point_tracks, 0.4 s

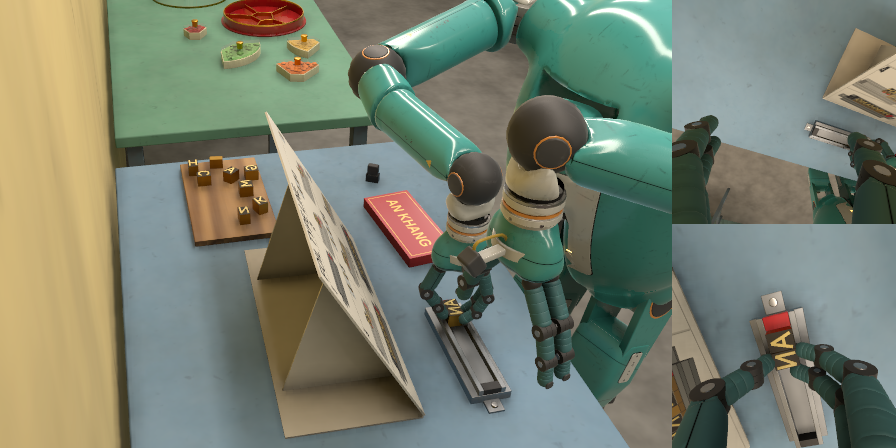R 179 131 1225, -4 82 57, 100 0 7, 16, tips 0 -17 145, 12 19 146, -12 13 146. L 185 112 876, -3 82 57, -50 -50 70, 126, tips 0 75 145, 12 -74 147, -12 -74 147. Base. Camera 836, 3 -82 -57
0: (463.3, 246.0, 1.156)
1: (441.4, 310.0, 1.223)
2: (465.1, 309.8, 1.226)
3: (0.000, -0.017, 0.145)
4: (0.012, 0.019, 0.146)
5: (-0.012, 0.013, 0.146)
10: (524.8, 235.7, 0.808)
11: (464.8, 288.4, 0.927)
12: (553.1, 368.7, 0.824)
13: (0.000, 0.075, 0.145)
14: (0.012, -0.074, 0.147)
15: (-0.012, -0.074, 0.147)
base: (0.000, 0.000, 0.000)

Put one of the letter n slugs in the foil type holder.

0: (463.2, 245.8, 1.156)
1: (439.6, 309.8, 1.223)
2: (466.5, 309.6, 1.226)
3: (0.000, -0.020, 0.145)
4: (0.012, 0.022, 0.146)
5: (-0.012, 0.016, 0.146)
10: (524.7, 235.6, 0.808)
11: (464.7, 288.3, 0.927)
12: (553.0, 368.6, 0.824)
